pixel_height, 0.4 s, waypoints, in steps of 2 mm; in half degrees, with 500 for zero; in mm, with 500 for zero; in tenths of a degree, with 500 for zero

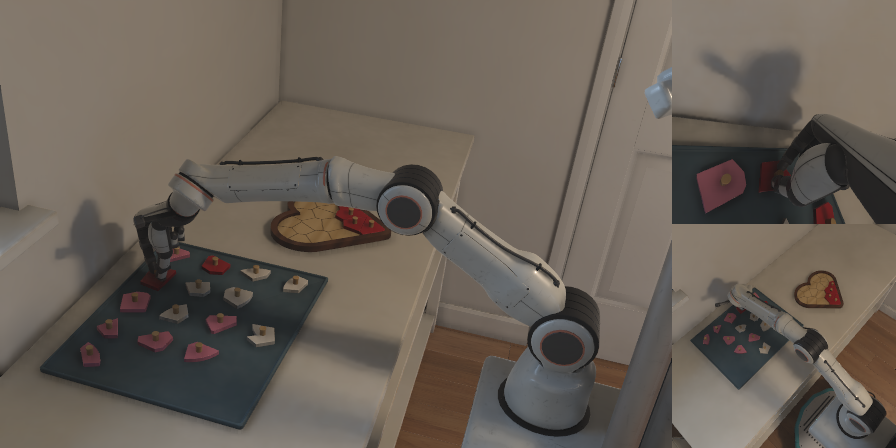R -313 958 1403, 0 100 0, -62 0 78, 0, tips 21 51 177, 22 82 179, 9 62 103, -14 57 92, -30 56 83. Base. Camera 1775, 4 50 86, 100 -7 0

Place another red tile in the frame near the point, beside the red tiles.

R156261418500500500500t501508498i501493498m500500493r500500494l500502494 B500500500
